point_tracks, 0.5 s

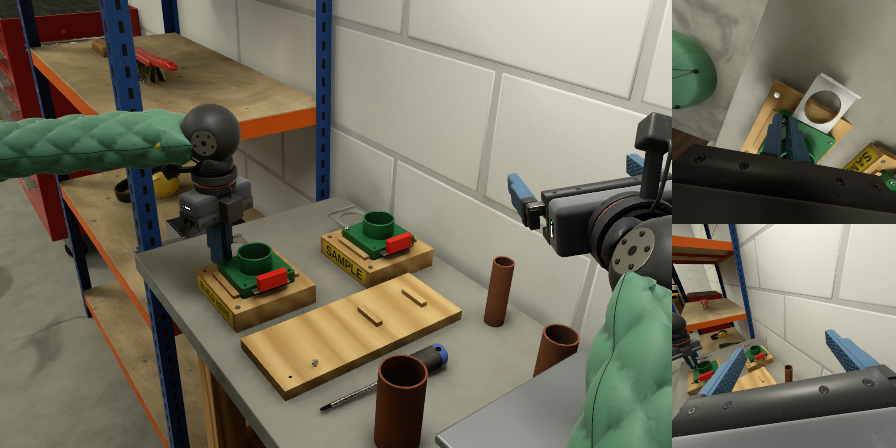R 244 -48 625, 1 -41 91, 98 -16 -8, 110. L -188 49 1005, -2 88 48, 64 -36 68, 8. Base. Camera 599, 2 -88 -48
0: (623.7, 224.4, 0.515)
1: (510.2, 186.0, 0.630)
2: (639.5, 165.0, 0.619)
10: (214.6, 186.6, 0.947)
11: (226.8, 249.6, 1.014)
12: (213.7, 256.2, 0.995)
base: (0.000, 0.000, 0.000)

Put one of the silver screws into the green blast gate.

0: (623.8, 224.6, 0.516)
1: (510.2, 186.1, 0.630)
2: (639.6, 165.0, 0.619)
10: (215.6, 188.3, 0.948)
11: (228.7, 253.5, 1.009)
12: (213.3, 255.3, 1.003)
